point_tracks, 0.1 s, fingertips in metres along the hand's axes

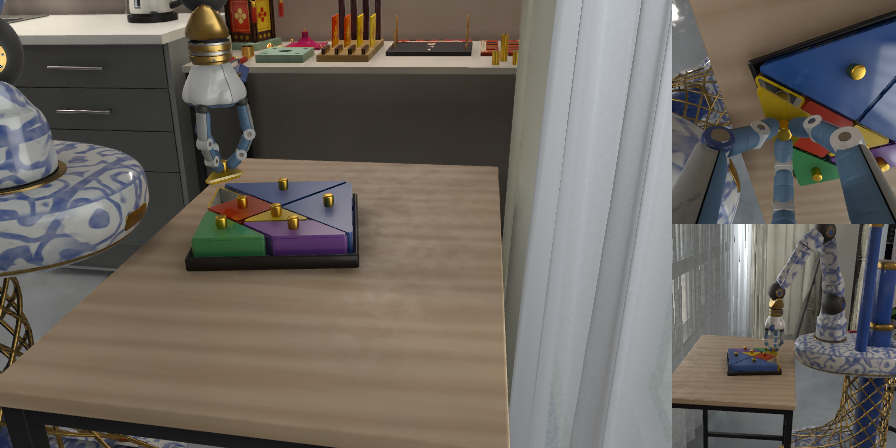R -174 -96 1008, 3 92 40, 66 28 -70, 9, tips 0 -13 146, 12 6 146, -10 5 146. Base. Camera 409, -3 -92 -40
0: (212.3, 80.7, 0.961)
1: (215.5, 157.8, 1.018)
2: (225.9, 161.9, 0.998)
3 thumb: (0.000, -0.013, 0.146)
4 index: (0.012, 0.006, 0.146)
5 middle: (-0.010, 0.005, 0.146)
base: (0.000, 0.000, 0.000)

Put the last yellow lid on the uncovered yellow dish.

0: (211.4, 82.2, 0.967)
1: (215.8, 159.2, 1.022)
2: (223.1, 162.0, 1.009)
3 thumb: (0.000, -0.002, 0.140)
4 index: (-0.004, -0.002, 0.136)
5 middle: (0.006, -0.003, 0.136)
